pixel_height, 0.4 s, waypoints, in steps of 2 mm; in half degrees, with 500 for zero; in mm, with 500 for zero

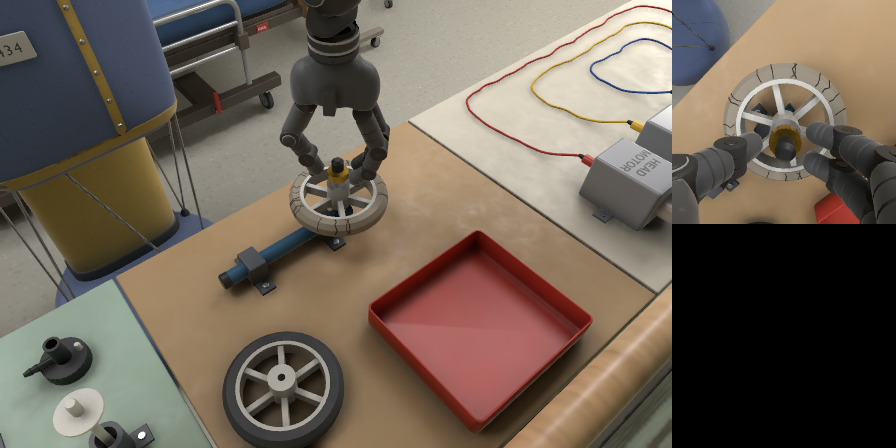R -10 494 546, 0 100 0, 99 0 -14, 37, tips 0 -31 177, 15 29 178, -15 29 178. Camera 1384, -2 75 66, 100 2 0

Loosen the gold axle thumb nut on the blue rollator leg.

R335168441500500500501t500500499i500500500m500500500
